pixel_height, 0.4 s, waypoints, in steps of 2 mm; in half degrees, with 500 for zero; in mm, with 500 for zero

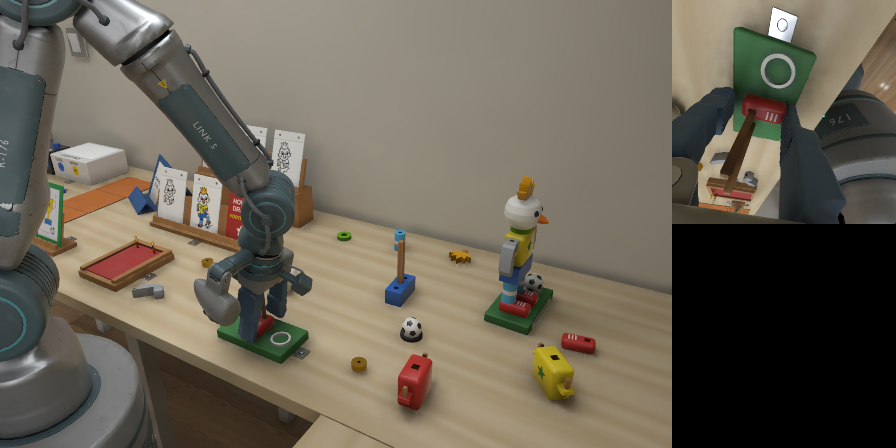R -160 536 725, -23 97 12, -54 -2 -84, 59. Camera 1329, -1 43 90, 100 3 0

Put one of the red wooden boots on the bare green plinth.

R250321406500501500498
